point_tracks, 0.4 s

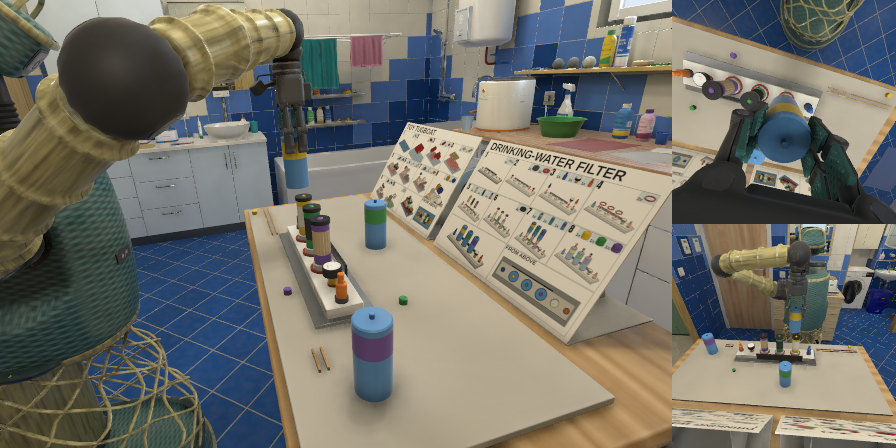R -98 -187 857, 6 93 37, -27 -35 90, 53. Base. Camera 431, -5 -93 -37
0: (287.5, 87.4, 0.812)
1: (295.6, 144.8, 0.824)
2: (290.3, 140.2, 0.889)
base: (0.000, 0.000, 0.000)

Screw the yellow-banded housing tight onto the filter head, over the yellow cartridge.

0: (284.2, 94.3, 0.823)
1: (292.9, 150.5, 0.839)
2: (286.7, 146.1, 0.897)
